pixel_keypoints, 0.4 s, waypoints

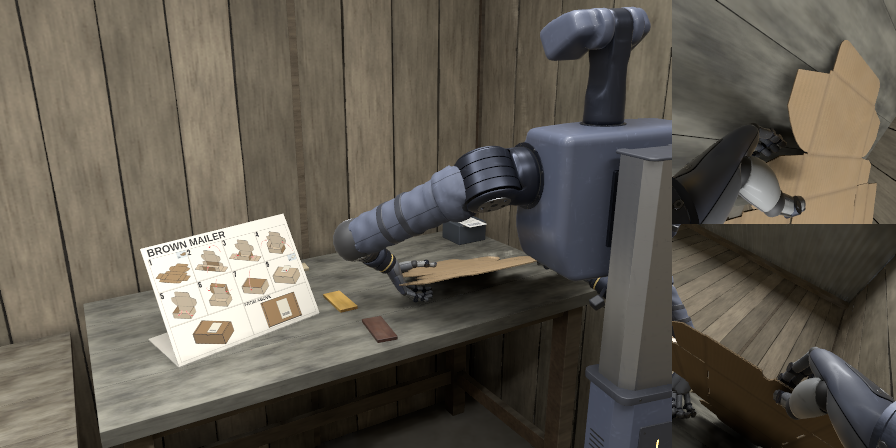R 530 93 1493, -62 10 78, -24 -97 -7, 0, tips 17 42 123, 22 54 126, 4 53 124, -12 51 121, -27 50 109. L 269 155 1665, 100 2 8, 6 -86 -51, 75, tips 15 -2 124, 21 -92 126, 4 -92 125, -12 -92 122, -27 -93 108. Base. Camera 1522, -4 -95 -30

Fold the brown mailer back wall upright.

R749591505t500527486i497482492m500494497r501496498l501499499 L561576507603558508600594505t500500501m500500500r500500500l500499500 B500500500
